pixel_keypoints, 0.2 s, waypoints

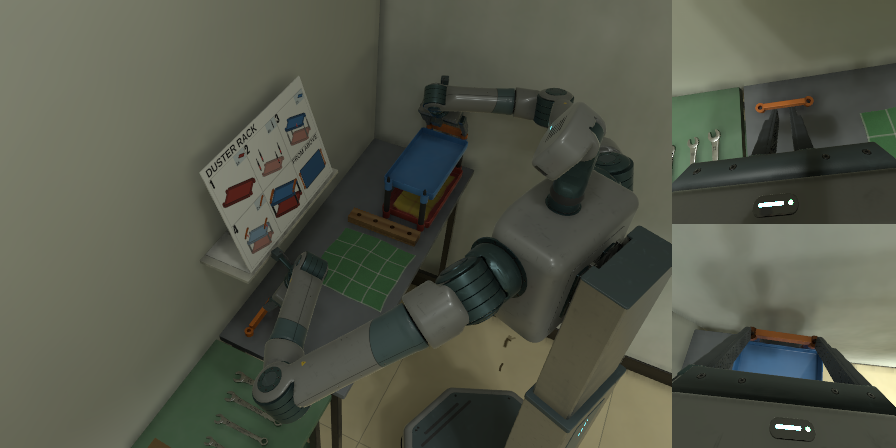R 376 -331 2105, 30 19 94, 87 35 -35, 121. L -178 218 1711, -45 42 79, 47 -64 61, 20. Base. Camera 1474, -1 -69 -72

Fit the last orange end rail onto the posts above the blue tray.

R604333495 L451596503 B500500500
